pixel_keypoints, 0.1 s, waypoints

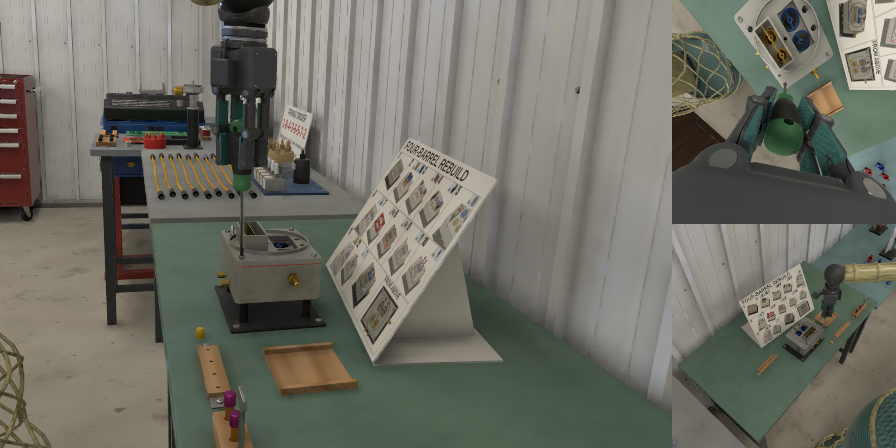R -134 -101 920, -6 97 25, 82 19 -53, 30. Base. Camera 413, 6 -97 -26

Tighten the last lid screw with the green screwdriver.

R408267505405394500407396509
